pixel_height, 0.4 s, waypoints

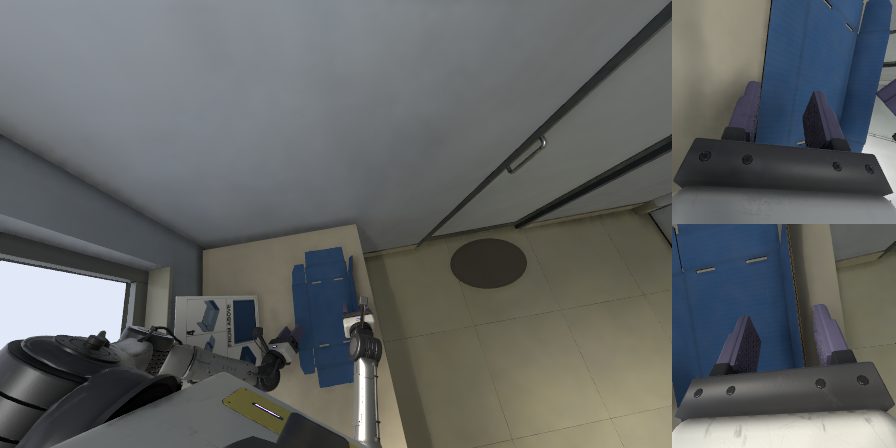R 66 907 46, -9 73 67, 99 -1 15, 56. L -148 948 -32, 35 63 69, 81 -57 12, 46. Base. Head 23 69. Camera 998, 0 93 36, 100 0 0

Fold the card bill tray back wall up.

R343330072500500501512 L292331049500500500500 B500500500
